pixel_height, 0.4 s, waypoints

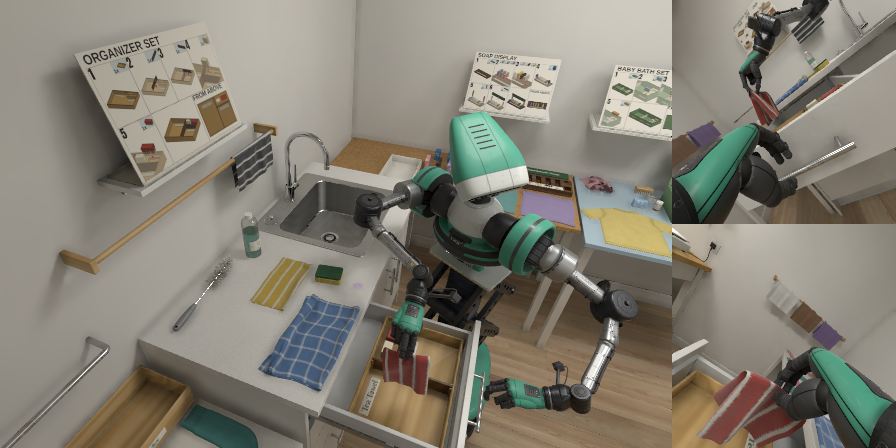R 202 925 660, -19 90 -40, -34 -44 -83, 0, tips 17 41 123, 24 57 125, 6 56 125, -10 43 56, -22 42 51. L 474 1091 627, -54 83 13, 81 56 -19, 25, tips 15 -27 124, 24 -67 125, 6 -67 125, -10 -40 66, -21 -39 60. Base. Camera 1164, 1 59 81, 100 -1 0

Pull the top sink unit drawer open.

R415370197493500503499t500513495i498493498m500493497r500499500l501500501 L494398081500499499500t500500500i500500500m500500500r500500500l500500500 B500500500
